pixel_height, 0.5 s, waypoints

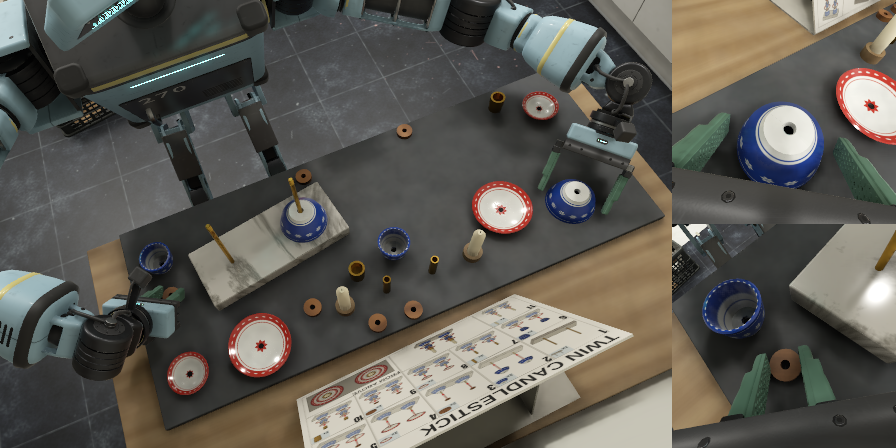R -376 884 299, 8 77 63, 99 0 -13, 30. L 370 883 469, -36 65 -67, -88 0 47, 106. Base. Camera 916, -7 90 44, 100 8 0

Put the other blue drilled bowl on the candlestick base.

R168293031501500500470 L573195031499500499459 B500500500
